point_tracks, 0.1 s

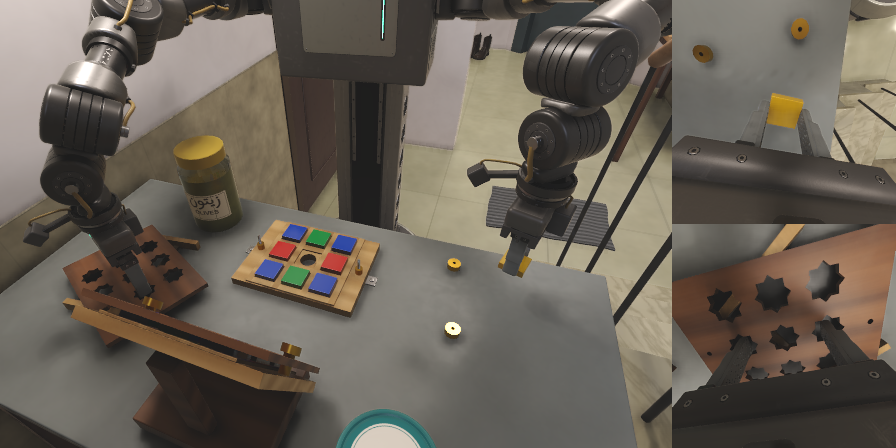R -356 86 672, 3 76 65, -69 -45 56, 88. L 278 52 593, 4 76 65, 63 -52 57, 37. Base. Camera 517, -4 -76 -65
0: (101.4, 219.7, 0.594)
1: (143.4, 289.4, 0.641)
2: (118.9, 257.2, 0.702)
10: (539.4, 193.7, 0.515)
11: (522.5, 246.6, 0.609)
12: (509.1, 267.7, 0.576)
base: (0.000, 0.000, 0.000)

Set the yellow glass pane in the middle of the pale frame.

0: (101.5, 219.5, 0.594)
1: (143.5, 289.3, 0.641)
2: (119.0, 257.1, 0.702)
10: (493.8, 189.2, 0.525)
11: (481.3, 243.1, 0.618)
12: (470.3, 260.6, 0.590)
